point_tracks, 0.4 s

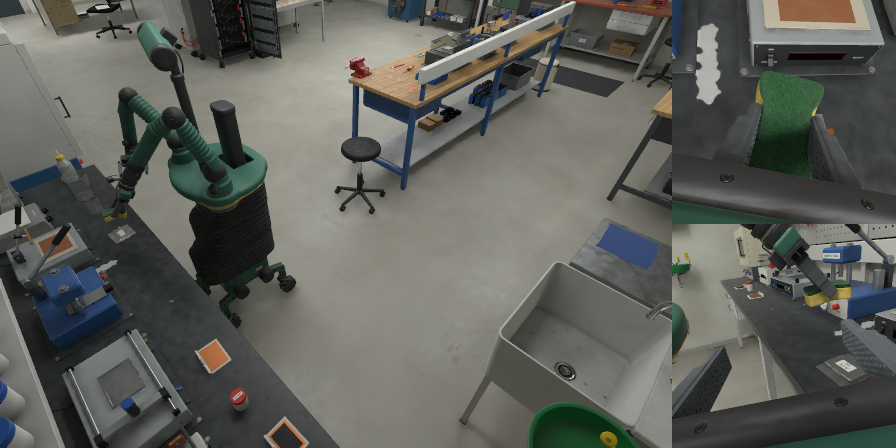R -1064 -268 1980, 38 69 -62, -91 18 -36, 110. L -1044 -57 1767, -56 77 31, -46 -60 65, 44. Base. Camera 1328, -1 -73 -68
0: (131.8, 158.9, 2.054)
1: (146.5, 170.5, 2.003)
2: (119.1, 173.8, 1.956)
10: (122.8, 190.5, 1.730)
11: (112.4, 207.0, 1.788)
12: (113.5, 214.8, 1.747)
base: (0.000, 0.000, 0.000)

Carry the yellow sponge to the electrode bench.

10: (123.2, 207.9, 1.732)
11: (113.5, 225.7, 1.786)
12: (116.4, 233.1, 1.748)
